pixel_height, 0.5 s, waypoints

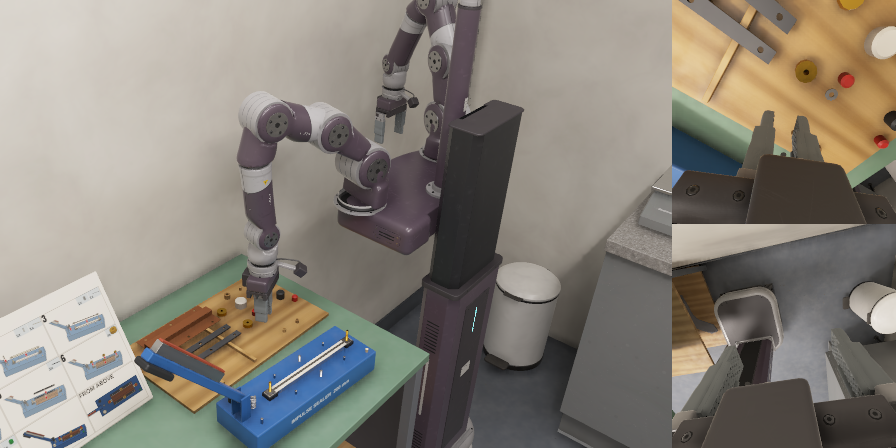R 206 874 2011, 0 100 0, 63 0 77, 94. L -122 1053 1331, 1 100 0, 24 0 97, 21. Base. Camera 1127, 2 51 86, 100 -5 0

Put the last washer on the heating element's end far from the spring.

R388133252500500500500 L261301058500528501500 B500500500
